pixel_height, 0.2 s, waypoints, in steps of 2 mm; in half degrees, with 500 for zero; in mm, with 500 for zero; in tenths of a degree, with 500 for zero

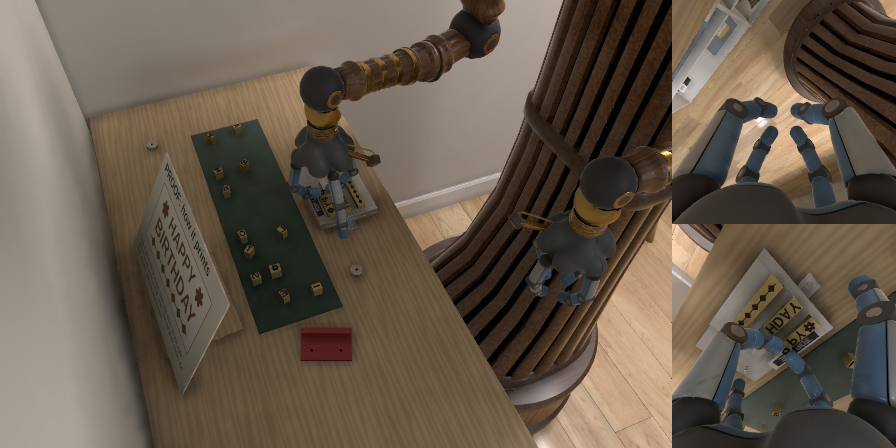R -23 988 880, 0 100 0, -93 0 -36, 10, tips 0 -14 164, 117 0 176, 0 16 164, -117 0 176. L 421 970 635, 0 100 0, -42 0 91, 34, tips 0 27 179, 27 0 179, 0 -27 178, -27 0 179. Base. Camera 1844, 0 78 63, 100 0 0

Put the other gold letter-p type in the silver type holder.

R323195425500500500490t500513490i500500500m500480484r500500500 L554283437500500500501t500500500i500500500m500499500r500500499 B500500500
